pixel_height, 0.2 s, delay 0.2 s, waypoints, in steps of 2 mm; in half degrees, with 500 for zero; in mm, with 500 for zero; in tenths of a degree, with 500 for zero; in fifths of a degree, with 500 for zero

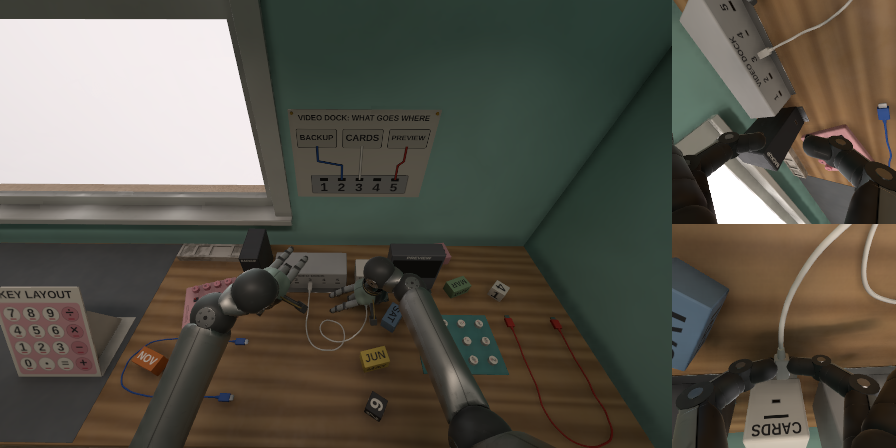R 91 760 429, -6 98 21, -100 -5 -7, 7, tips 0 -15 129, 23 103 128, 0 10 131, -23 103 128. L -155 606 384, -6 83 55, -53 44 -73, 32, tips 0 26 128, 23 -102 129, 0 -24 130, -23 -103 129. Base. Head 0 44. Camera 1554, 0 70 72, 100 0 0

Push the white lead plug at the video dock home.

R364302395500500500493t500507496i500501499m500488494r500500500 L275287474500500500499t500500500i500500501m500500500r500501500 E505498
